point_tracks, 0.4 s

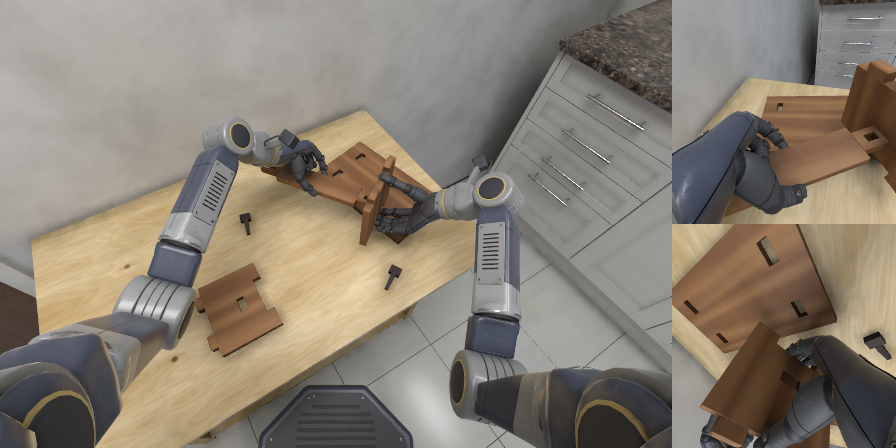R 98 -59 709, -91 -32 25, 3 56 83, 96, tips 16 -15 122, 21 108 123, 4 108 125, -12 108 121, -28 103 103. L -43 -99 748, 43 65 62, -38 76 -52, 31, tips 19 -14 125, 18 -74 125, 6 -45 62, -10 -43 56, -22 -42 51. Base. Head 0 57. Camera 689, 0 -54 -84
0: (434.6, 213.1, 0.679)
1: (382.3, 178.0, 0.661)
2: (377.9, 211.8, 0.757)
3: (0.016, -0.015, 0.122)
4: (0.021, 0.108, 0.123)
5: (0.004, 0.108, 0.125)
6: (-0.012, 0.108, 0.121)
7: (-0.028, 0.103, 0.103)
10: (289.3, 137.2, 0.673)
11: (311.9, 187.5, 0.735)
12: (321.0, 172.3, 0.762)
13: (0.019, -0.014, 0.125)
14: (0.018, -0.074, 0.125)
15: (0.006, -0.045, 0.062)
16: (-0.010, -0.043, 0.056)
17: (-0.022, -0.042, 0.051)
base: (0.000, 0.000, 0.000)
head: (-0.001, 0.995)

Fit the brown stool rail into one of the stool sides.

0: (434.6, 213.1, 0.679)
1: (382.3, 178.5, 0.662)
2: (377.9, 211.4, 0.756)
3: (0.014, 0.017, 0.126)
4: (0.020, 0.079, 0.128)
5: (0.004, 0.095, 0.126)
6: (-0.012, 0.101, 0.123)
10: (302.4, 141.7, 0.666)
11: (325.9, 189.4, 0.732)
12: (331.9, 178.5, 0.750)
13: (0.022, -0.052, 0.114)
14: (0.020, -0.038, 0.112)
16: (-0.010, -0.042, 0.056)
